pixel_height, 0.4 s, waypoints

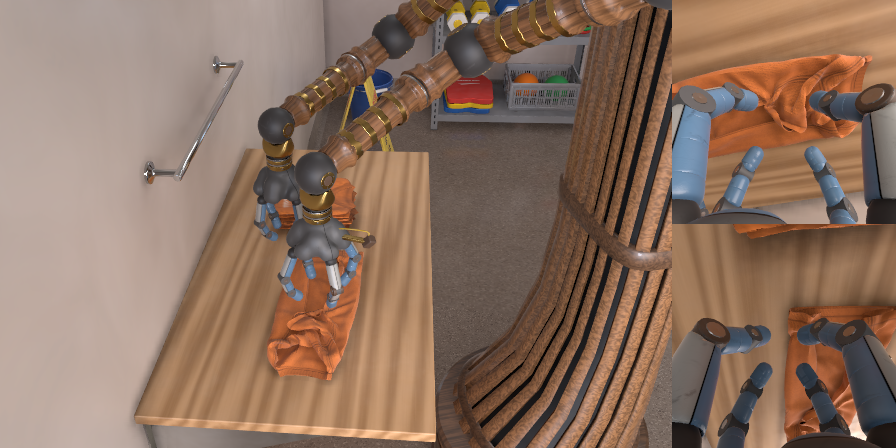R -154 978 1381, 0 100 0, 64 0 -77, 50, tips 0 -34 179, 34 0 179, 0 35 179, -35 0 179. L -60 954 1132, 0 100 0, 42 0 -91, 84, tips 0 52 179, 52 0 179, 0 -52 179, -52 0 179. Base. Camera 1080, -2 57 82, 100 3 0

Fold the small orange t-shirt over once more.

R284228102500500500501t500500500i499500500m501501500r500500500 L321284126500500500498t500498500i498500500m500502500r502500500 B500500500
